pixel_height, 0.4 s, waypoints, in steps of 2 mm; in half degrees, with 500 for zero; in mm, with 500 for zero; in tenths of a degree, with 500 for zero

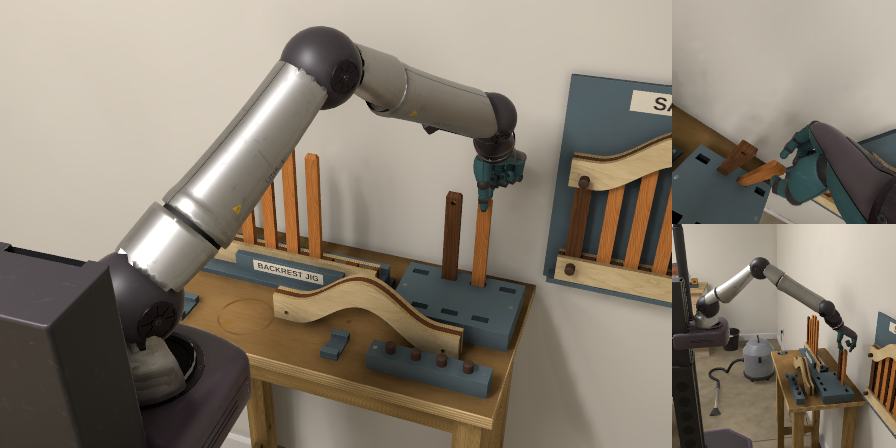R 248 732 1216, -1 100 0, 38 0 93, 15, tips 15 25 124, 15 68 125, 6 44 74, -10 40 66, -21 40 59. Base. Camera 1761, -1 54 84, 100 2 0

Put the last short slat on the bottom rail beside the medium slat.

R485205505500500500501t500499500i500500500m500500499r500500500l500500500 B500500500
